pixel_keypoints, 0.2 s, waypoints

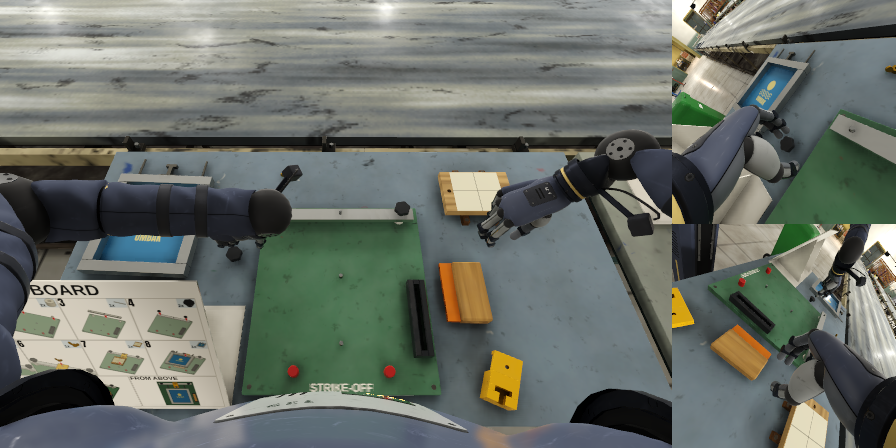R 320 24 635, 0 50 86, -99 12 -8, 35, tips 15 22 124, 24 72 125, 6 72 125, -10 40 66, -21 39 59. L -189 30 703, 1 50 87, 90 38 -23, 46, tips 15 -16 125, 24 -77 125, 6 -77 126, -10 -40 66, -21 -39 60. Base. Head 2 60. Camera 705, 0 -50 -87

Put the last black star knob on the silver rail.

R697465500t500500500i500500500m500500500r500500500l501500500 L378481503409530508383520498t500500500i500500500m500500500r500500499l500500500 B500500500 E499499
